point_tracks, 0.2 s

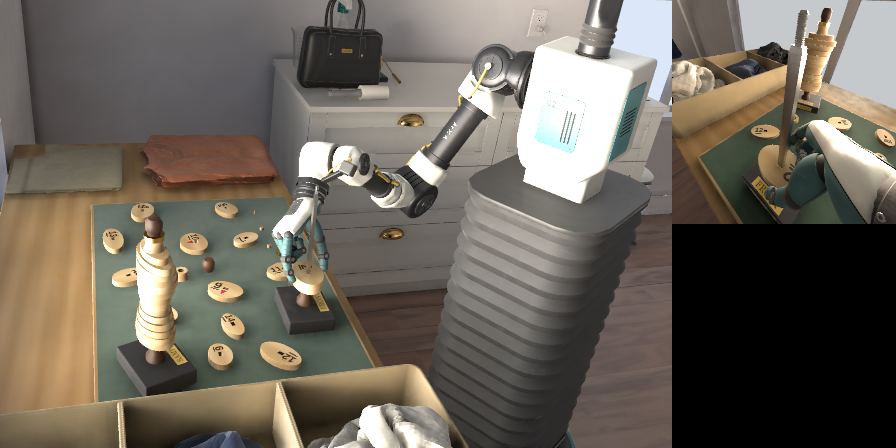R -53 88 1319, 24 97 9, -76 24 -60, 41, tips 15 9 124, 15 86 126, 7 45 63, -10 42 56, -22 41 51. Base. Camera 822, 11 -87 -47
0: (291.3, 207.9, 1.309)
1: (319.2, 264.8, 1.338)
2: (294.0, 273.8, 1.301)
3: (0.015, 0.009, 0.124)
4: (0.015, 0.086, 0.126)
5: (0.007, 0.045, 0.063)
6: (-0.010, 0.042, 0.056)
7: (-0.022, 0.041, 0.051)
base: (0.000, 0.000, 0.000)

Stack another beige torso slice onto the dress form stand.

0: (288.8, 203.3, 1.312)
1: (320.8, 258.8, 1.348)
2: (286.5, 270.7, 1.298)
3: (0.015, -0.006, 0.124)
4: (0.015, 0.099, 0.125)
5: (0.007, 0.044, 0.069)
6: (-0.010, 0.040, 0.061)
7: (-0.022, 0.040, 0.054)
